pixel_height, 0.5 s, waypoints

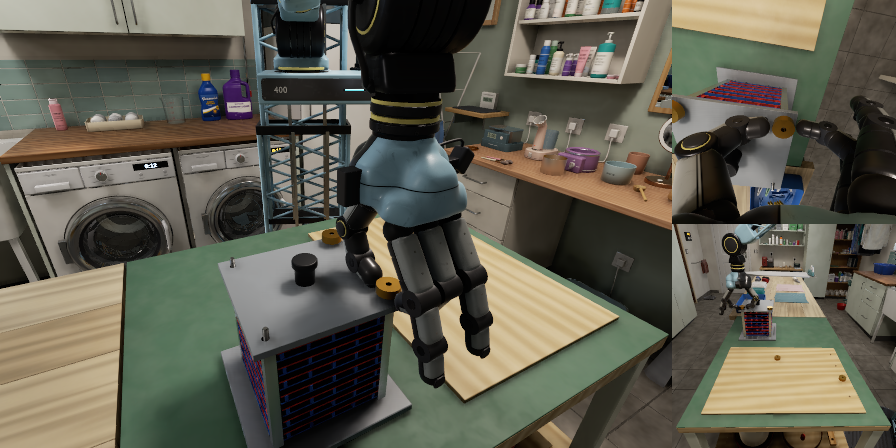R 59 239 314, 0 100 0, 54 0 -84, 32, tips 0 -30 158, 30 95 176, 0 26 160, -30 94 177. Base. Camera 413, 0 44 90, 100 -1 0

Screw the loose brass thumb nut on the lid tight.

R387292175501394499501t500500500i500527483m500502500r500529482 B500500500
